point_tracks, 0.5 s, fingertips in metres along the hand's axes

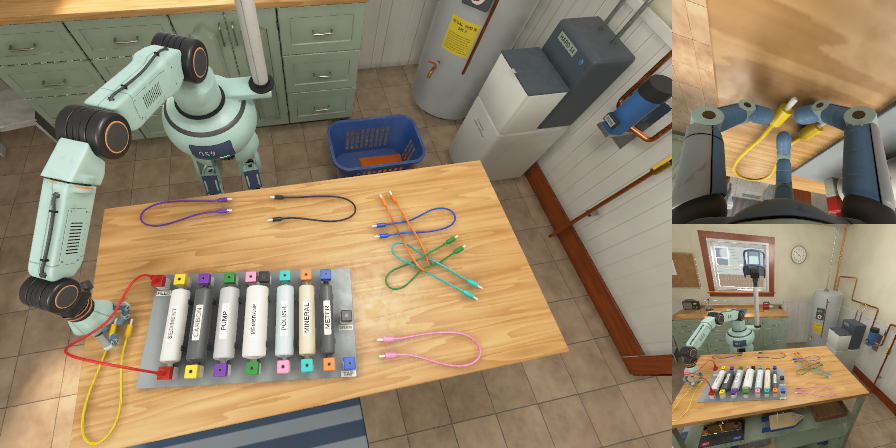R -601 289 862, -4 58 81, 100 3 2, 27, tips 0 -21 132, 18 10 133, -19 11 132. Base. Camera 937, 4 -44 -90
0: (87.8, 313.7, 0.765)
1: (105.2, 329.0, 0.862)
2: (122.7, 329.5, 0.863)
3 thumb: (0.000, -0.021, 0.132)
4 index: (0.018, 0.010, 0.133)
5 middle: (-0.019, 0.011, 0.132)
base: (0.000, 0.000, 0.000)

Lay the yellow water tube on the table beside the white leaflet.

0: (89.8, 314.3, 0.772)
1: (106.9, 329.5, 0.869)
2: (124.2, 329.9, 0.870)
3 thumb: (0.000, -0.022, 0.132)
4 index: (0.019, 0.010, 0.133)
